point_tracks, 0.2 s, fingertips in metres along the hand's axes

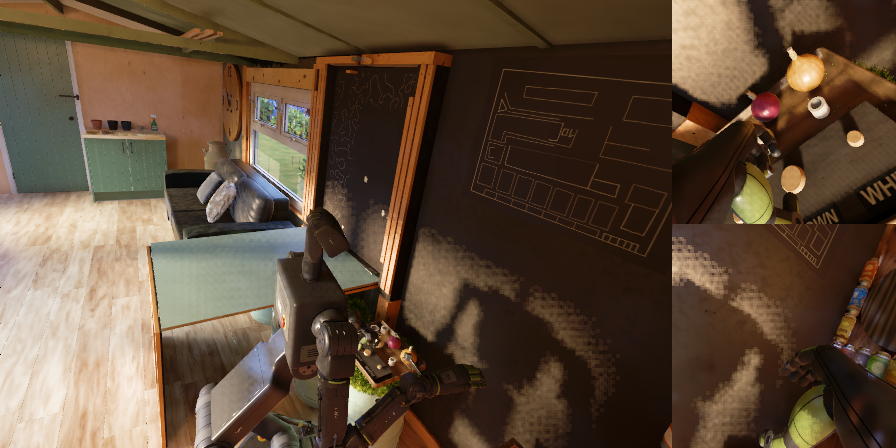R 423 513 1105, 63 54 56, 74 -64 -22, 70, tips 15 4 124, 21 89 125, 4 90 125, -12 90 122, -28 92 108. L 155 600 1619, -11 92 36, -87 9 -49, 30, tips 16 -15 107, 16 -78 108, 6 -44 74, -10 -40 66, -21 -39 59. Base. Camera 1761, 11 -92 -37
0: (448.6, 369.7, 1.038)
1: (453.6, 387.9, 1.115)
2: (476.4, 373.1, 1.095)
3 thumb: (0.015, 0.004, 0.124)
4 index: (0.021, 0.089, 0.125)
5 middle: (0.004, 0.090, 0.125)
6 ring: (-0.012, 0.090, 0.122)
7 little: (-0.028, 0.092, 0.108)
10: (371.2, 328.3, 1.575)
11: (363.1, 350.1, 1.607)
12: (371.8, 347.3, 1.631)
13 thumb: (0.016, -0.015, 0.107)
14 index: (0.016, -0.078, 0.108)
15 middle: (0.006, -0.044, 0.074)
16 ring: (-0.010, -0.040, 0.066)
17 little: (-0.021, -0.039, 0.059)
base: (0.000, 0.000, 0.000)

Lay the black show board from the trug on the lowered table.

0: (448.6, 369.7, 1.038)
1: (453.7, 387.8, 1.115)
2: (476.4, 373.1, 1.095)
4 index: (0.021, 0.090, 0.125)
5 middle: (0.004, 0.089, 0.126)
7 little: (-0.028, 0.091, 0.109)
10: (370.8, 329.0, 1.577)
11: (363.0, 350.8, 1.609)
12: (371.6, 347.9, 1.634)
17 little: (-0.021, -0.039, 0.060)
